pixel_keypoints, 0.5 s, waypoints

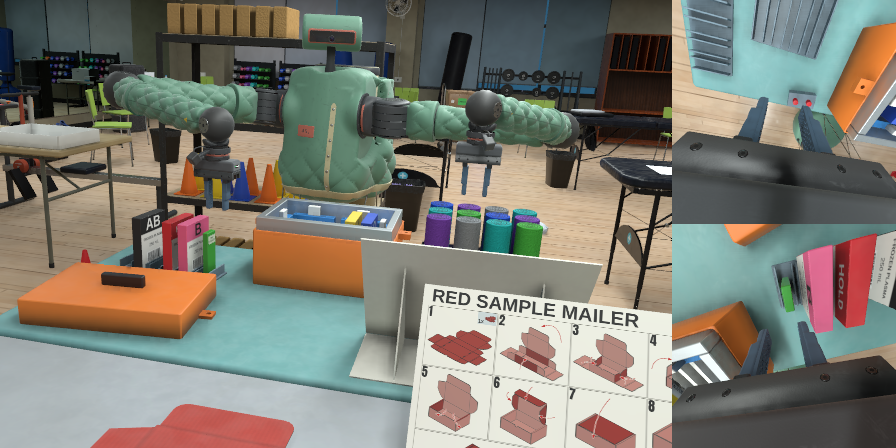R -310 -51 1547, -4 96 27, -95 -12 28, 36. L 354 -85 1514, -5 96 27, -97 -10 20, 40. Camera 586, 5 -96 -27

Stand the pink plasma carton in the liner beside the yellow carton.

R356407499367476499348473499 L641379500
